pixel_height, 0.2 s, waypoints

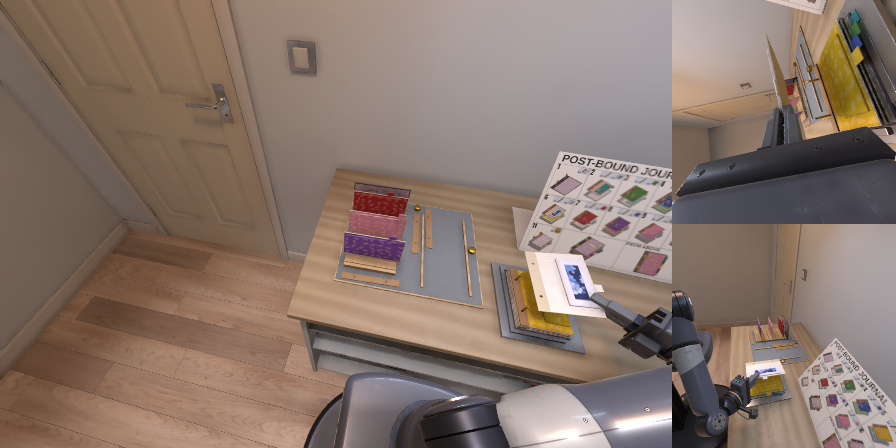R 570 587 269, -59 14 79, 18 98 -4, 5. Base. Camera 732, 0 77 64, 100 0 0

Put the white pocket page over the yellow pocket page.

R590303130501499501495 B500500500
